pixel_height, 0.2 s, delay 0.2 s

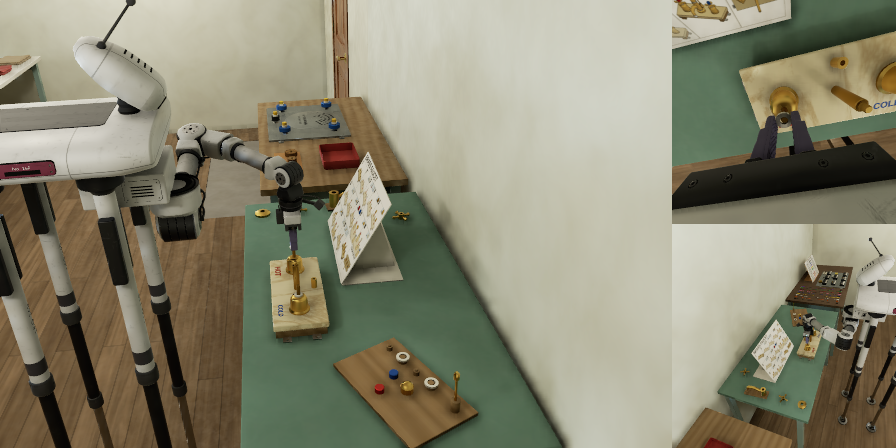R -151 891 1555, 0 100 0, 13 0 -99, 20. Base. Camera 1027, -1 47 88, 100 3 0

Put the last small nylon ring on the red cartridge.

R293251107500500500491 B500500500
